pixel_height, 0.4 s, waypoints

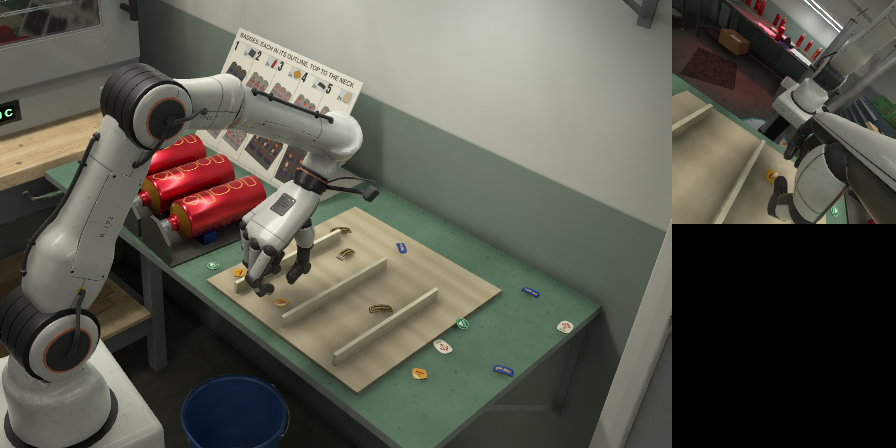R -41 903 1155, -2 100 -2, -71 -3 -70, 18, tips 24 39 155, 25 94 157, 9 62 105, -14 57 94, -30 56 85. Base. Camera 949, 4 55 84, 100 -7 0

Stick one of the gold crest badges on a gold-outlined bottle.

R278288044501500500500t500500500i500500500m499500500r500500501l500500500 B500500500
